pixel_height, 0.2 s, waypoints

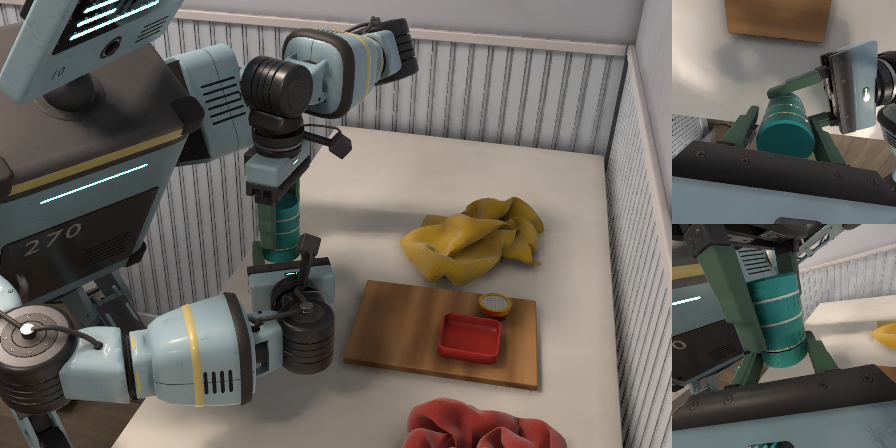R -77 586 932, -21 1 98, 98 -1 21, 55. L -76 550 931, -1 100 0, -34 0 -94, 69. Base. Camera 719, 0 50 86, 100 -1 0

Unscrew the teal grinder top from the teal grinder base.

R279247134500490500490 L279226170499556500500 B500500500
